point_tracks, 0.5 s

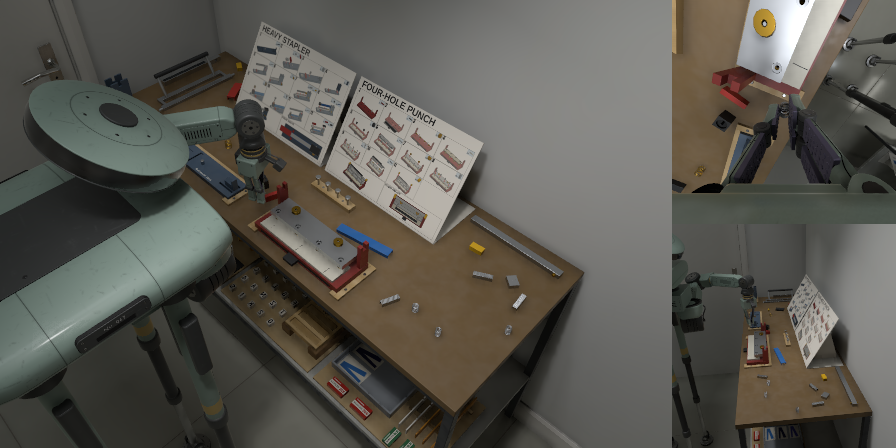R -204 -81 1563, 0 67 74, -38 68 -62, 11. Base. Camera 1201, 0 -68 -73
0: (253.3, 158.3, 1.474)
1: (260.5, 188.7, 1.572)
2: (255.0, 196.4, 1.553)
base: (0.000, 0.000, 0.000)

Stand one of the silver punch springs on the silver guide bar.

0: (291.0, 174.6, 1.437)
1: (296.0, 206.6, 1.531)
2: (291.7, 211.5, 1.519)
